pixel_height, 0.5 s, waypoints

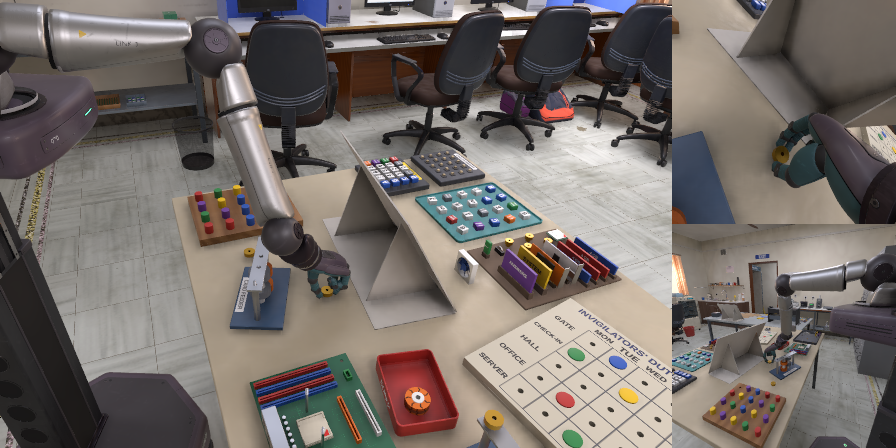R 4 732 788, 0 100 0, 83 0 56, 21, tips 15 30 124, 24 66 125, 6 66 125, -10 40 65, -21 39 58. Camera 749, 2 57 82, 100 -4 0

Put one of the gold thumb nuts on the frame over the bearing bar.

R325278049500500500485t501509497i499496499m500496498r500500495l501501496
